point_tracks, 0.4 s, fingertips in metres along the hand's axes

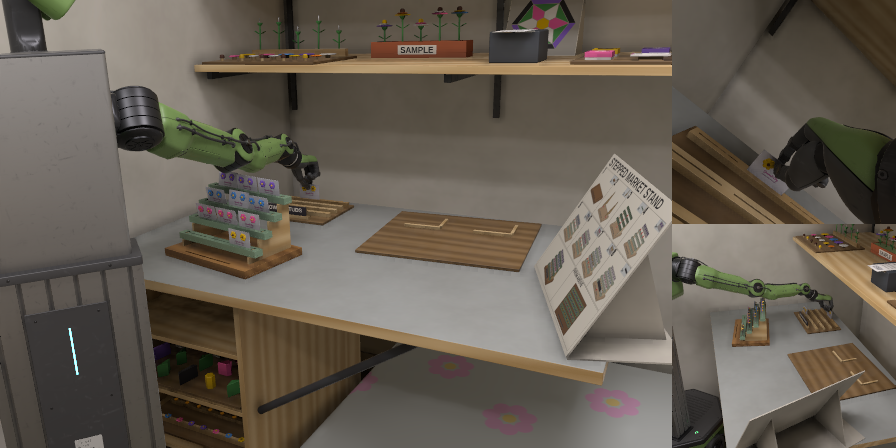R -83 -117 2049, 26 82 51, 41 -58 71, 0, tips 22 48 121, 21 60 126, 6 34 78, -10 33 67. Base. Camera 559, -3 -95 -30
0: (297.2, 151.8, 1.987)
1: (307.1, 187.1, 2.042)
2: (309.9, 183.7, 2.056)
3 thumb: (0.022, 0.048, 0.121)
4 index: (0.021, 0.060, 0.126)
5 middle: (0.006, 0.034, 0.078)
6 ring: (-0.010, 0.033, 0.067)
base: (0.000, 0.000, 0.000)

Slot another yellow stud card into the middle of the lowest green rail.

0: (297.0, 145.9, 1.980)
1: (306.9, 181.5, 2.035)
2: (309.8, 178.0, 2.049)
3 thumb: (0.022, 0.051, 0.120)
4 index: (0.021, 0.057, 0.126)
